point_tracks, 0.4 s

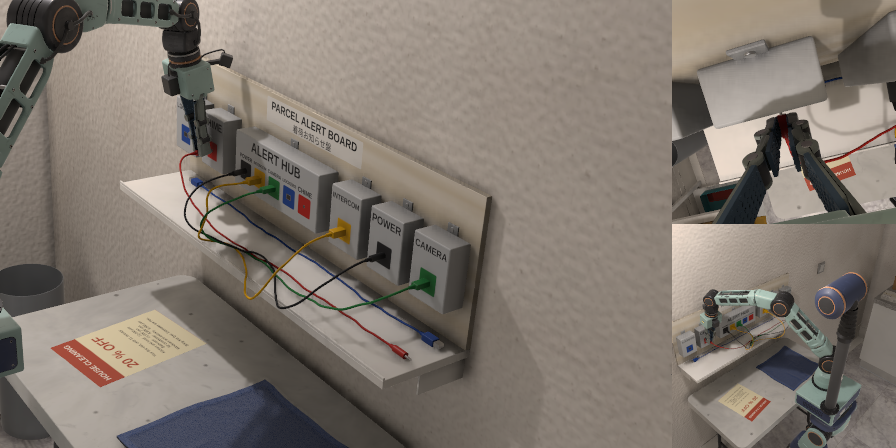R -276 -163 2047, 10 85 52, 60 37 -71, 10. Base. Camera 835, 7 -91 -41
0: (190.0, 89.6, 1.984)
1: (196.4, 141.2, 2.057)
2: (203.8, 145.8, 2.036)
base: (0.000, 0.000, 0.000)

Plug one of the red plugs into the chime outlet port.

0: (192.1, 88.9, 1.987)
1: (200.1, 141.1, 2.057)
2: (205.0, 144.1, 2.042)
